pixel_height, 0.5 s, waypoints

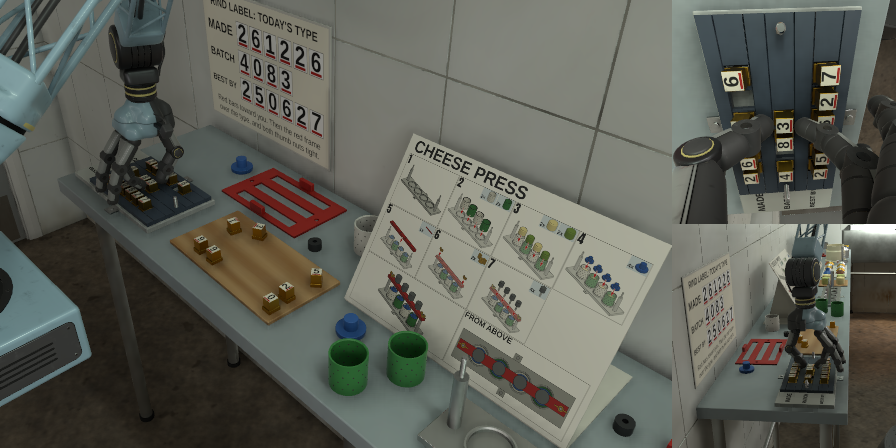R -380 686 1187, -4 100 -4, -78 -5 -62, 22, tips 0 -23 175, 30 94 176, 0 22 177, -30 94 176. Camera 735, 0 56 83, 100 -1 0

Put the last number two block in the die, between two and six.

R165163109500518500501t500499501i500519489m500500501r500525485
